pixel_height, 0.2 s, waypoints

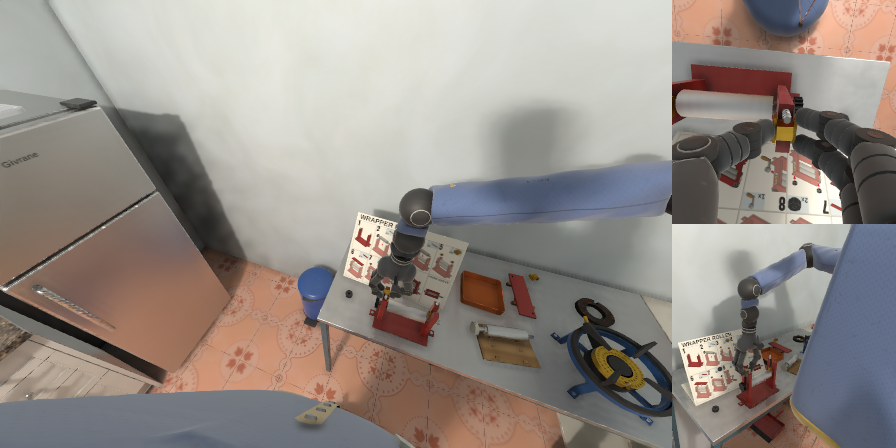R 170 690 378, -5 100 -2, -94 -4 33, 18, tips 0 -20 176, 15 20 178, -15 20 178. Camera 877, 0 70 71, 100 0 0

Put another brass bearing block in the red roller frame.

R386291184500500500485t500529487i500473488m500474488
